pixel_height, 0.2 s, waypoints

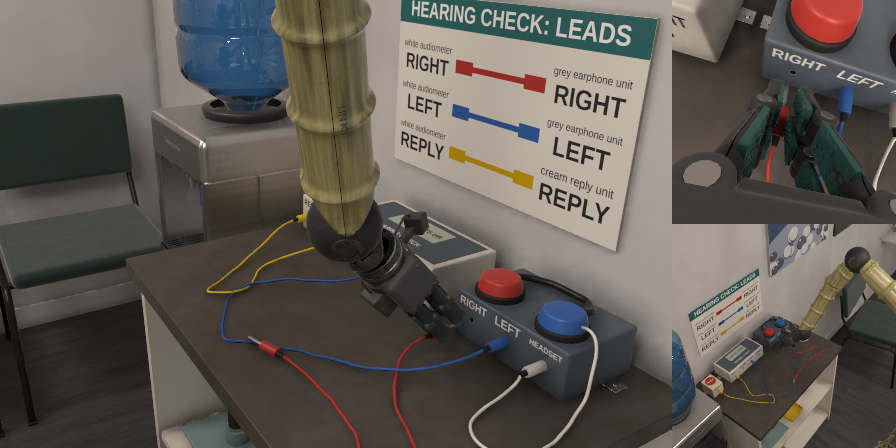R 145 460 799, 57 73 37, 54 1 -84, 13. Camera 516, 0 38 93, 100 -1 0

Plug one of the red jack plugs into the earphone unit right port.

R439316055500500500487
